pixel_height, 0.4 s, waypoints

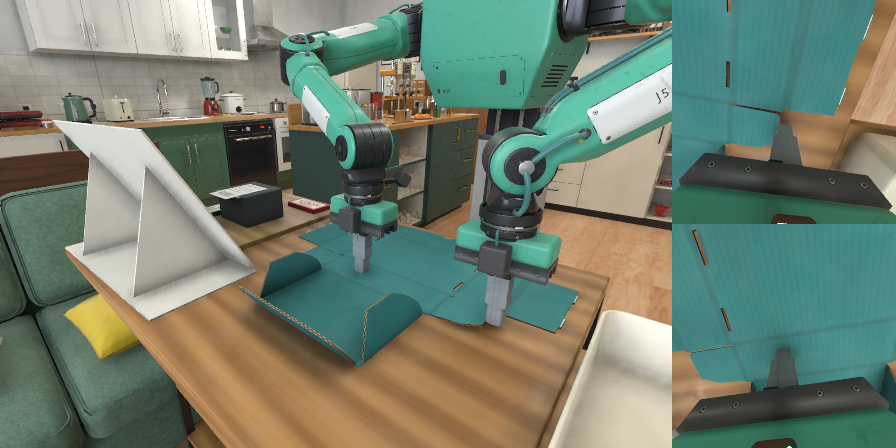R 40 288 569, -1 100 1, 73 1 -68, 0. L 211 285 408, 1 100 -1, 73 -2 -68, 0. Base. Camera 303, -1 35 94, 100 2 0

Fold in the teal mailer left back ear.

R361267008500500500500 L481285053501500501501
